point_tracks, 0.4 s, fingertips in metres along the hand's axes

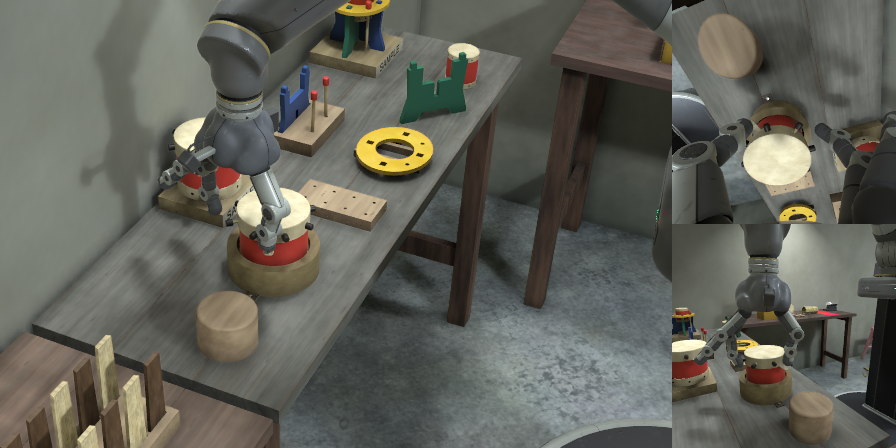R -133 -8 1555, -5 80 60, -71 -45 54, 85, tips 0 -55 176, 30 125 157, 0 54 179, -30 122 159. Camera 1021, 3 -81 -58
0: (238.7, 144.7, 1.483)
1: (264.8, 234.5, 1.527)
2: (214.3, 200.8, 1.584)
3 thumb: (0.000, -0.055, 0.176)
4 index: (0.030, 0.125, 0.157)
5 middle: (0.000, 0.054, 0.179)
6 ring: (-0.030, 0.122, 0.159)

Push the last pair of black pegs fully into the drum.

0: (239.4, 129.8, 1.470)
1: (282.7, 230.6, 1.498)
2: (199.2, 178.5, 1.586)
3 thumb: (0.000, -0.086, 0.176)
4 index: (0.030, 0.124, 0.157)
5 middle: (0.000, 0.085, 0.178)
6 ring: (-0.030, 0.125, 0.156)
